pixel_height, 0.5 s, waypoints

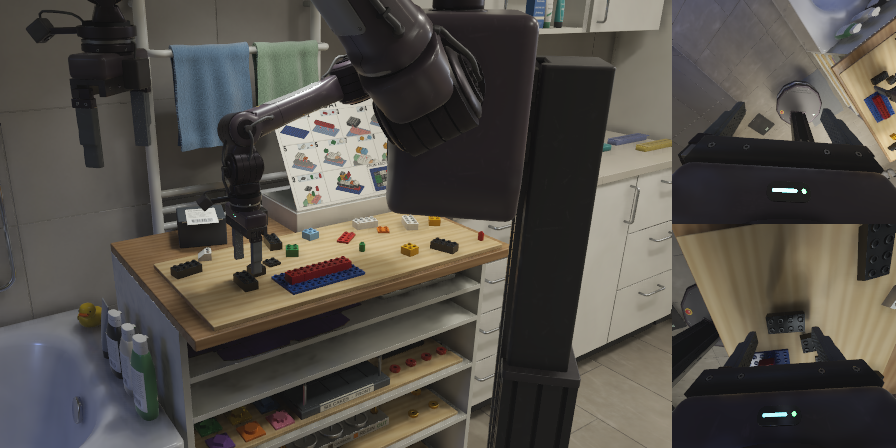R -183 546 1240, 0 100 0, -53 0 85, 78. L -279 194 804, 0 100 0, 21 0 98, 110. Base. Camera 618, 0 35 94, 100 -1 0

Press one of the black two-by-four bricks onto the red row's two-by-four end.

R243261068500500500500 L120145424500500500500 B500500500
